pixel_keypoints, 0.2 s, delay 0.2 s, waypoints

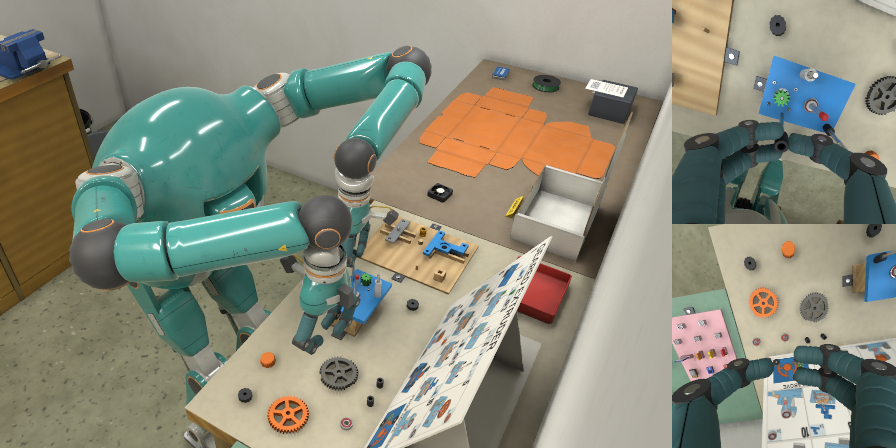R -17 177 932, -1 77 64, 61 -51 61, 18, tips 0 -18 129, 12 17 130, -12 17 130. L 34 68 1193, 0 78 63, -28 60 -75, 3, tips 0 12 130, 12 -9 130, -12 -9 131. Base. Camera 1783, 1 -77 -64

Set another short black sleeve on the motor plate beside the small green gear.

R487585501482676502495656499t500500500i500500500m500500500 L518481503515556505517548501t500499499i500502499m500502499 B500500500
